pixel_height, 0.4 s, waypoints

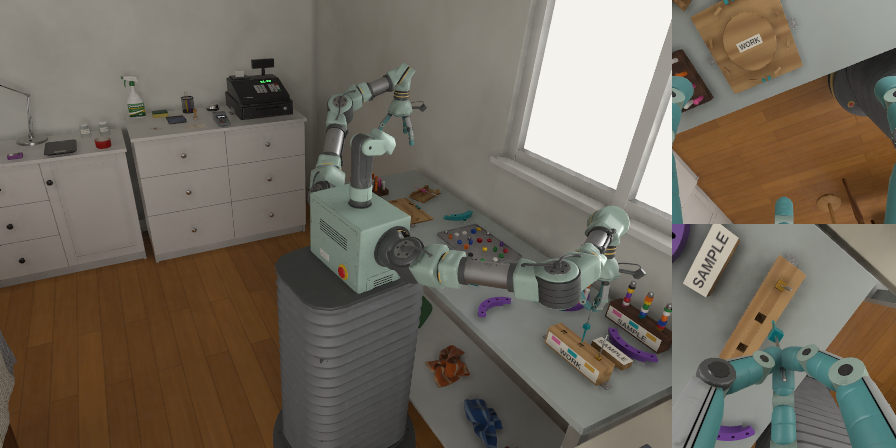R 709 829 1053, 3 98 -17, -87 -6 -48, 0, tips 0 -8 147, 6 1 145, -8 4 146. L 258 645 1878, 0 100 0, 54 0 -84, 142, tips 0 82 147, 71 -41 147, -71 -41 147. Base. Camera 1044, 1 49 87, 100 -2 0

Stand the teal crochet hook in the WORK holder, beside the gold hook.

R593306200502512500501t500508496i497498499m504495497 L397135398 B500500500
